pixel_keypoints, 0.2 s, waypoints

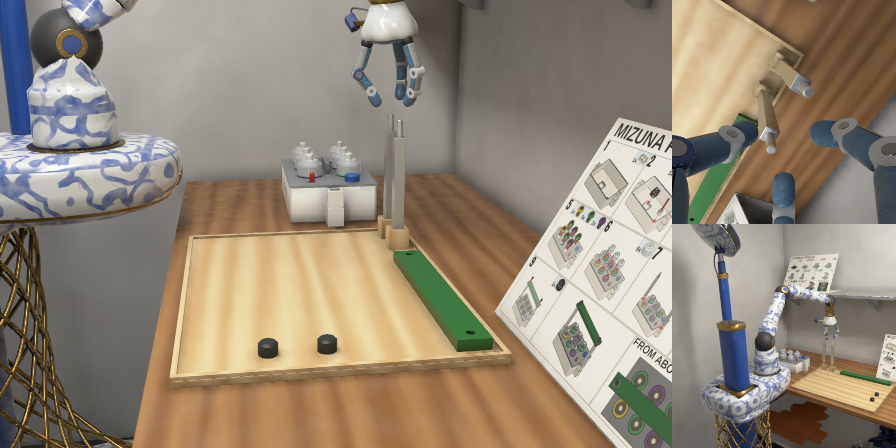R 96 -211 1194, 11 92 38, 98 -16 12, 44, tips 0 -30 147, 26 15 147, -26 15 147. Base. Camera 394, 0 -96 -28

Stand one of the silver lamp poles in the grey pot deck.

R557211491546327492582318491t500500500i500500500m499500500 B500500500
